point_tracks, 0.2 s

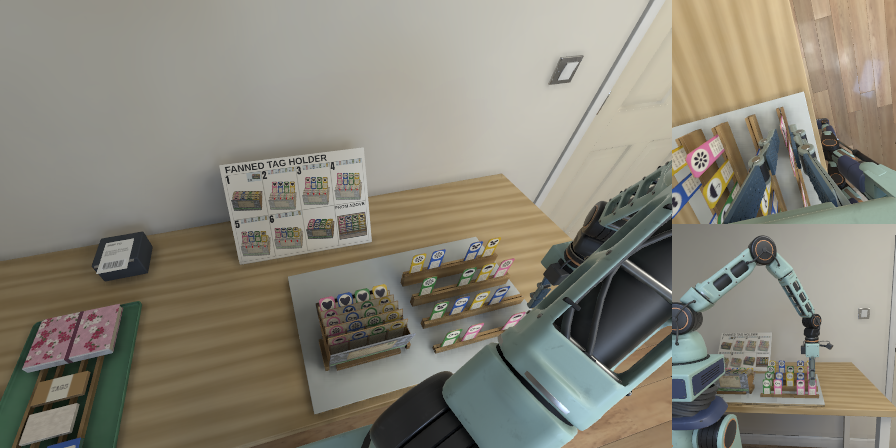R 485 197 760, 0 70 71, 25 69 -68, 20. Base. Head -15 45. Camera 783, 0 -71 -71
0: (565.1, 276.5, 0.675)
1: (533.7, 298.9, 0.774)
2: (545.3, 313.5, 0.747)
base: (0.000, 0.000, 0.000)
head: (-0.263, 0.787)

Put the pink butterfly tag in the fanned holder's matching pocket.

0: (565.1, 276.4, 0.675)
1: (536.6, 302.4, 0.767)
2: (542.4, 309.7, 0.753)
head: (-0.261, 0.786)
